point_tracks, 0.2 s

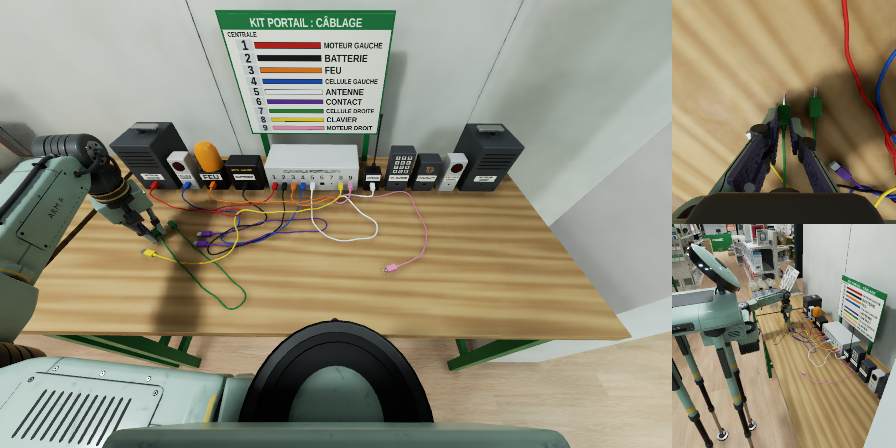R -485 21 598, -7 59 80, 68 -56 47, 14. Base. Head 0 50. Camera 505, 0 -64 -77
0: (122.2, 200.6, 0.502)
1: (146.7, 234.5, 0.590)
2: (160.2, 227.2, 0.606)
base: (0.000, 0.000, 0.000)
head: (0.001, 0.878)

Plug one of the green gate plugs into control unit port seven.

0: (117.0, 189.0, 0.479)
1: (146.4, 224.4, 0.571)
2: (154.9, 220.2, 0.580)
